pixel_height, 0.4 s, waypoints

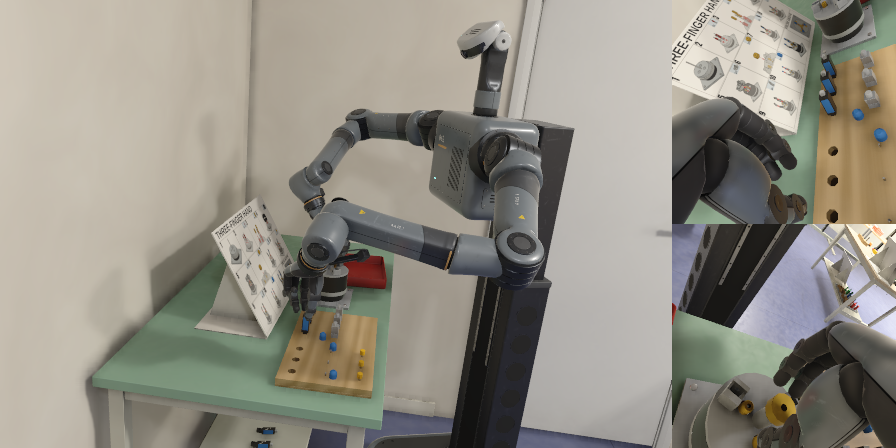R 31 534 1496, 0 100 -1, 85 0 -53, 40, tips 17 19 124, 26 75 124, 6 75 125, -13 40 65. L -25 507 1048, 0 100 0, 43 0 -90, 24, tips 17 -27 124, 25 -67 125, 6 -67 125, -13 -40 67. Base. Camera 679, 2 29 96, 100 -8 0

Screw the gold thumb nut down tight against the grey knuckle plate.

R334253145500500500501t500500500i500500500m500501500r500500501 L304308172500500500501t500500500i500500500m500500500r500500499 B500500500
